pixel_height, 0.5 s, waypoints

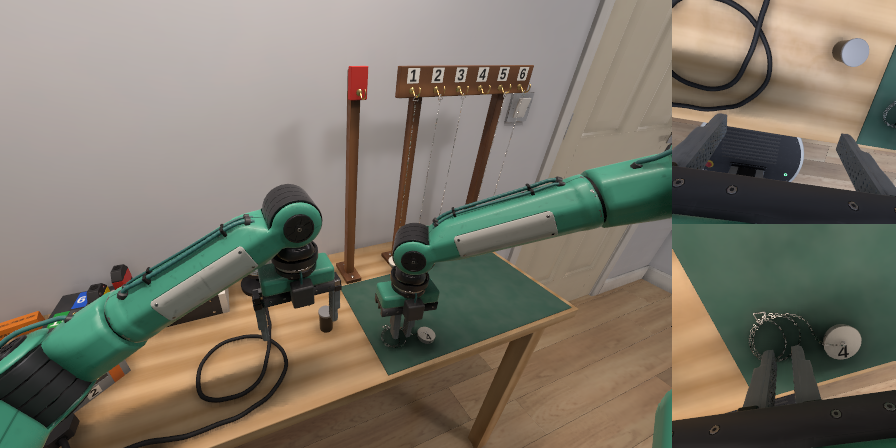R 136 492 418, 0 100 0, 98 0 18, 16. L -62 393 352, 0 100 0, 94 0 35, 110. Camera 526, 0 49 87, 100 0 0

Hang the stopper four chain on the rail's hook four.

R399331018501502500496 L299321133500500500500
